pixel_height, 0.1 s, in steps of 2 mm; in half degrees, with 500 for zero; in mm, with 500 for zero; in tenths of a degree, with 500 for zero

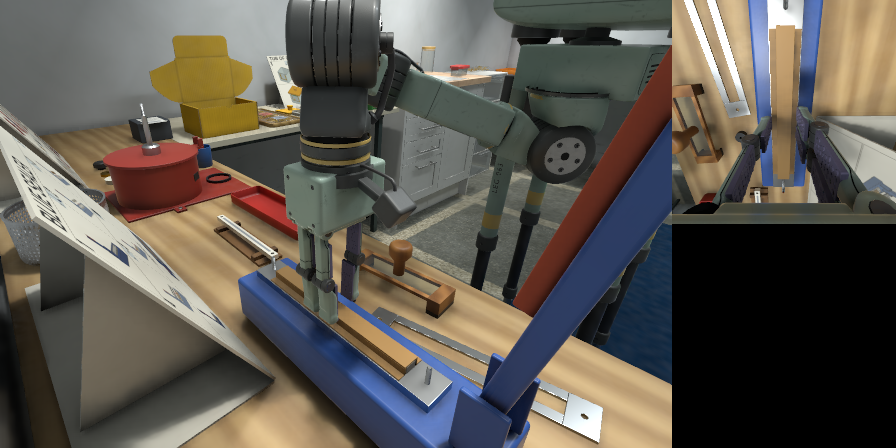R -1 250 327, 0 100 0, -74 0 -68, 31. Base. Camera 1161, 0 46 89, 100 0 0

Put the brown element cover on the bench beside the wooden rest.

R335297451500500500500 B500500500
